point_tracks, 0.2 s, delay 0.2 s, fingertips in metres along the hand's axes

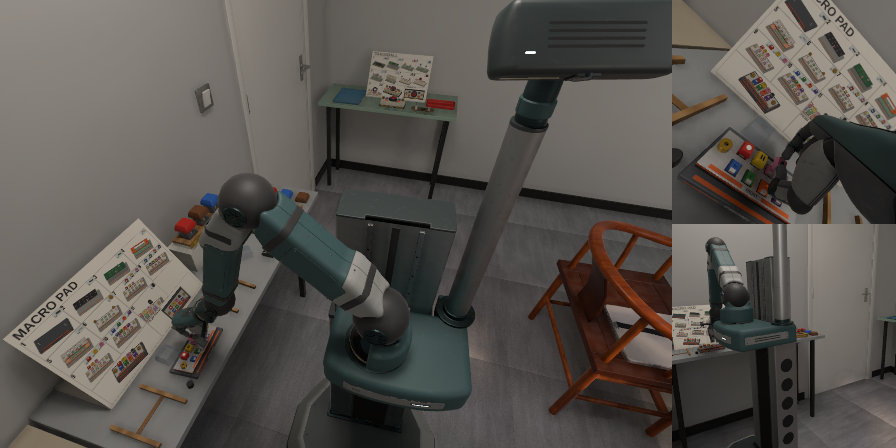R -410 322 989, -6 75 66, -95 -24 18, 5, tips 18 33 106, 18 60 108, 7 45 63. Base. Camera 1691, 1 -76 -65
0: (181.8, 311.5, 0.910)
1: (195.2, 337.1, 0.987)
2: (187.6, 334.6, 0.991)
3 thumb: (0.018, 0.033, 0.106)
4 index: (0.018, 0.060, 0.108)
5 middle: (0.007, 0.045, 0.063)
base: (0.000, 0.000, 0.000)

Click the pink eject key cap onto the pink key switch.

0: (182.6, 313.4, 0.914)
1: (195.0, 338.6, 0.991)
2: (188.9, 336.5, 0.995)
3 thumb: (0.018, 0.041, 0.102)
4 index: (0.019, 0.053, 0.105)
5 middle: (0.007, 0.045, 0.062)
